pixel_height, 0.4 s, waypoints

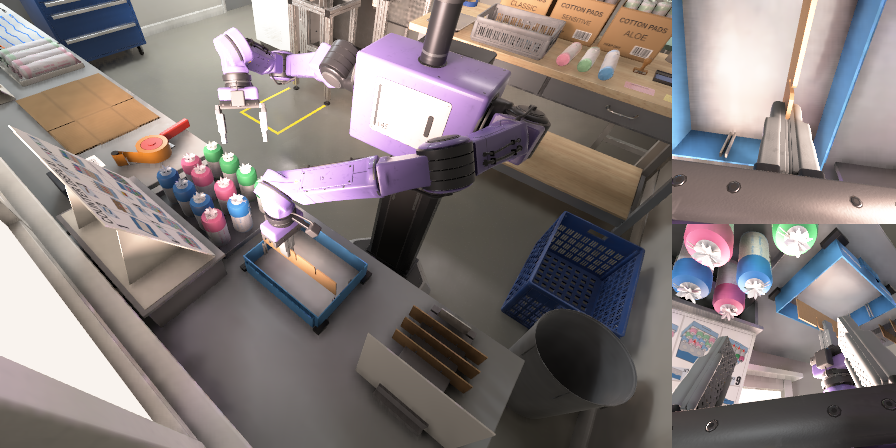R -216 532 723, 8 85 -52, 99 0 16, 94. L -93 695 481, 3 100 -3, -64 0 -77, 2. Base. Camera 808, 4 77 63, 100 -5 0

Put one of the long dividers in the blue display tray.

R244137277 L286251103501499501498
